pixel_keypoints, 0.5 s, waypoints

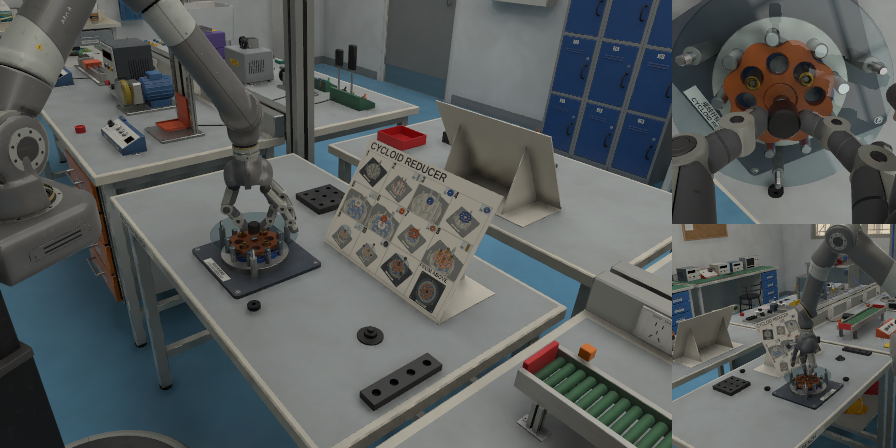R -201 -3 1269, 2 87 49, 99 -7 10, 23, tips 0 -25 176, 30 94 176, 0 22 178, -30 96 176. Base. Camera 722, 2 -87 -48

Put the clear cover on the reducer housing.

R413434502408500502428499502t500498500i500500500m500502500r500500500 B500500499
